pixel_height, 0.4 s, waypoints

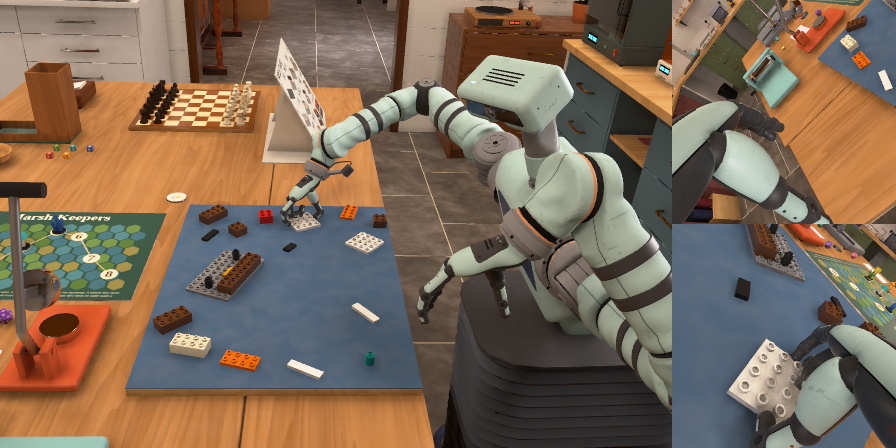R -54 757 1328, 10 98 -18, -88 1 -48, 37, tips 14 7 92, 13 78 93, 5 37 62. L 173 473 621, 0 100 0, 100 0 4, 81, tips 13 10 103, 18 -89 104, 3 -90 105. Base. Camera 775, 2 50 87, 100 -3 0

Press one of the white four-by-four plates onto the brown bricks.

R303222016500500500486t499504502i500490503m500500496 L464310303 B500500500
